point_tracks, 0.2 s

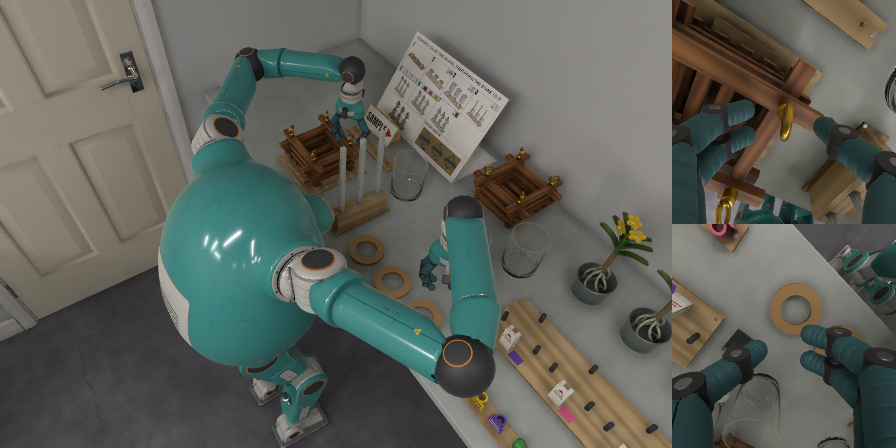R 237 131 1146, -1 64 77, -97 -18 14, 25, tips 0 -22 146, 12 21 147, -12 20 146. L 40 -258 1548, -1 63 77, 87 39 -30, 46, tips 0 32 145, 12 -31 146, -12 -31 146. Base. Camera 1178, 1 -63 -78
0: (451.4, 249.9, 1.053)
1: (451.9, 284.3, 1.143)
2: (431.3, 280.2, 1.149)
3: (0.000, -0.022, 0.146)
4: (0.012, 0.021, 0.147)
5: (-0.012, 0.020, 0.146)
10: (349.7, 104.4, 1.455)
11: (358.0, 140.6, 1.538)
12: (338.7, 133.2, 1.558)
13: (0.000, 0.032, 0.145)
14: (0.012, -0.031, 0.146)
15: (-0.012, -0.031, 0.146)
base: (0.000, 0.000, 0.000)

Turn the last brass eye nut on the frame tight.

0: (451.4, 250.1, 1.054)
1: (451.7, 284.4, 1.143)
2: (431.4, 280.4, 1.149)
3: (0.000, -0.021, 0.146)
5: (-0.012, 0.021, 0.146)
10: (350.4, 104.9, 1.454)
11: (359.7, 137.6, 1.547)
12: (337.9, 136.9, 1.547)
13: (0.000, 0.031, 0.145)
15: (-0.012, -0.030, 0.146)
